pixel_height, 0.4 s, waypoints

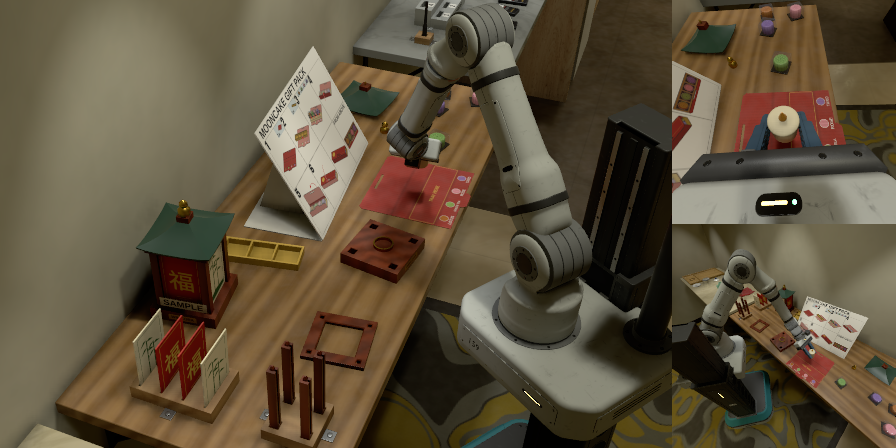R 211 1133 1686, 24 66 71, 95 -1 -31, 37. Base. Camera 1242, 0 62 78, 100 -1 0

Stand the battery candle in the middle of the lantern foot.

R399188110500497500494 B500500500
